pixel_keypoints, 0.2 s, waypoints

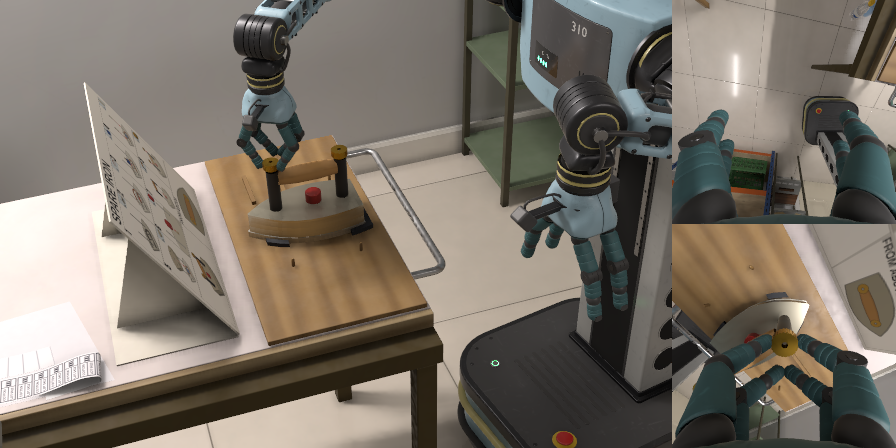R -104 -114 1669, 6 80 60, -95 -13 27, 21, tips 19 -18 131, 19 20 131, -19 7 128, -19 -7 128. L 285 59 1194, 6 80 60, -44 -52 73, 112, tips 19 66 131, 19 -66 131, -19 -66 131, -19 66 131. Base. Camera 1057, -6 -80 -60

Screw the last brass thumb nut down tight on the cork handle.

R437308497448406495440396499t500509497i500481493m500494497r500506497 L743450500 B500500500
